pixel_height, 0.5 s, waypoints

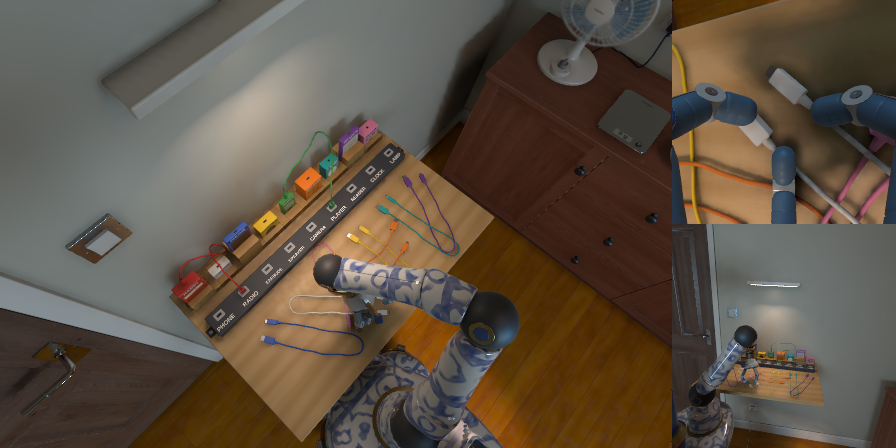R 109 1038 208, 47 88 -10, -88 46 -12, 39, tips 0 -28 133, 24 14 133, -23 13 132. Base. Camera 1052, 0 92 39, 100 0 0

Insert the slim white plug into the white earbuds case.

R371311029517500497501t500500500i500500500m498501500 B500500500
